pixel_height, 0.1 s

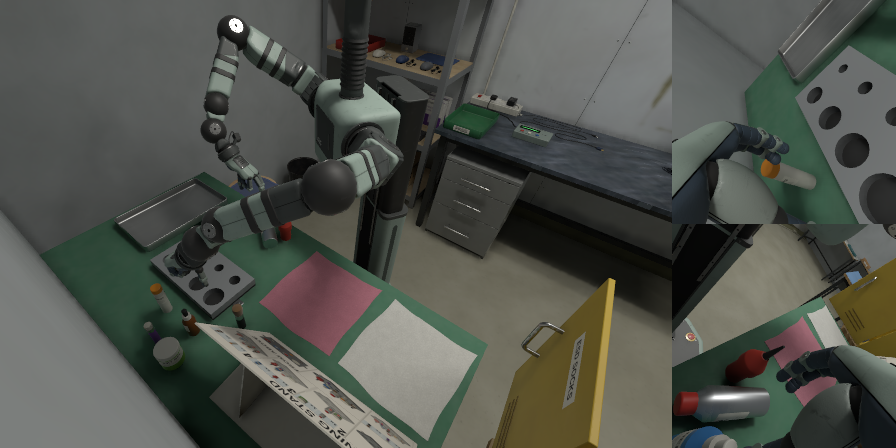R -239 636 820, -1 100 -4, 88 -1 -47, 61, tips 12 3 105, 20 77 105, 5 76 105, -8 34 56. L -326 656 497, 0 100 0, 90 0 -44, 73, tips 12 3 105, 20 -83 106, 5 -82 106, -8 -34 56. Base. Camera 801, 3 68 73, 100 -4 0

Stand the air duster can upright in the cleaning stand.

R252190165499482500500t500500500i500500500m500500500r500500500 L192281147499483500503t500502500i500499500m500498500r500500500 B500500500
